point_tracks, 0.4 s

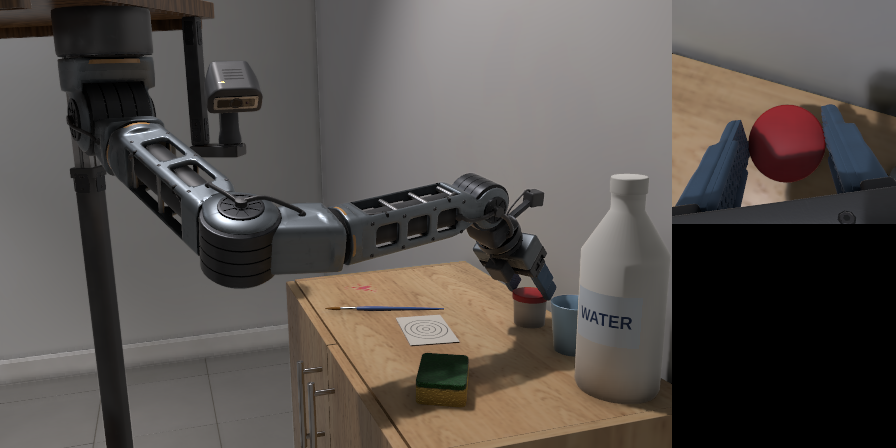R 324 103 1120, 52 61 60, 67 14 -73, 56. Camera 428, -3 -97 -22
0: (502.8, 242.0, 1.048)
1: (510.0, 280.0, 1.147)
2: (550.1, 289.3, 1.092)

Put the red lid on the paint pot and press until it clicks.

0: (503.6, 239.9, 1.048)
1: (511.6, 279.1, 1.145)
2: (548.7, 287.8, 1.094)
